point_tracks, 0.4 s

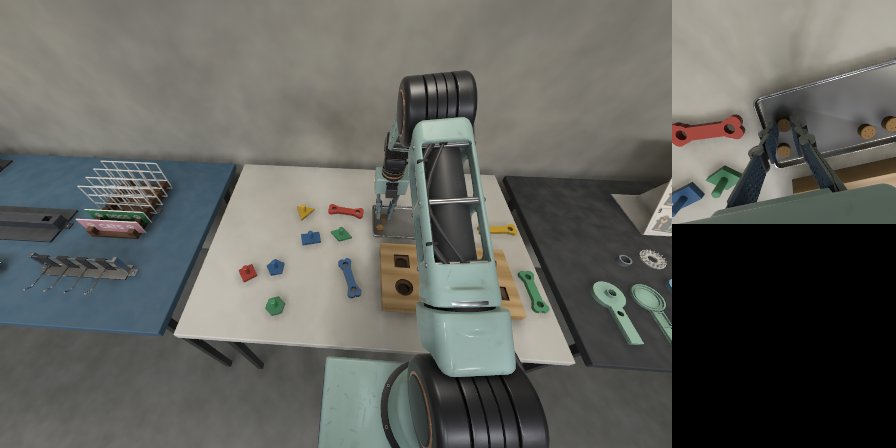R 167 -37 939, 1 61 79, 100 5 -5, 23. Base. Camera 750, 0 -61 -79
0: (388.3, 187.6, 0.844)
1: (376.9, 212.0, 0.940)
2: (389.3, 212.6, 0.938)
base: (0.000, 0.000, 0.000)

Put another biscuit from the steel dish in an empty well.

0: (389.5, 183.3, 0.826)
1: (378.0, 208.7, 0.922)
2: (390.1, 209.3, 0.920)
